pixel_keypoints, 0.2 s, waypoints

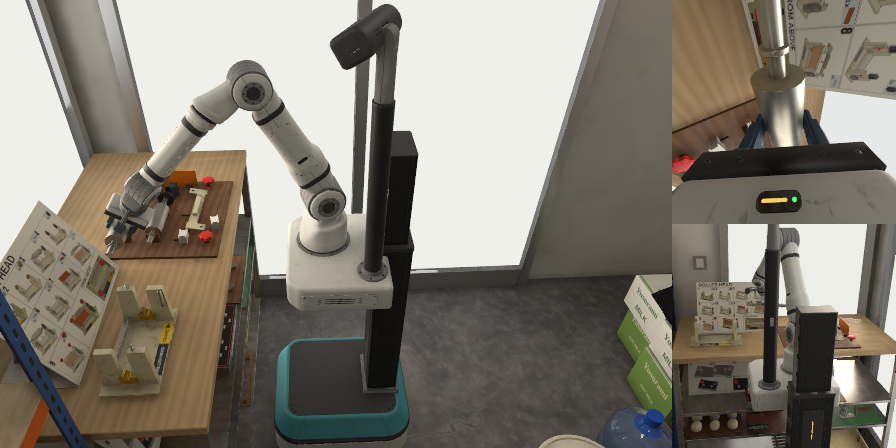R -605 11 1465, -55 46 70, -83 -41 -38, 50. Base. Camera 1099, 1 -78 -62

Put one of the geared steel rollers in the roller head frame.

R298487456294525455273511455 B500500500
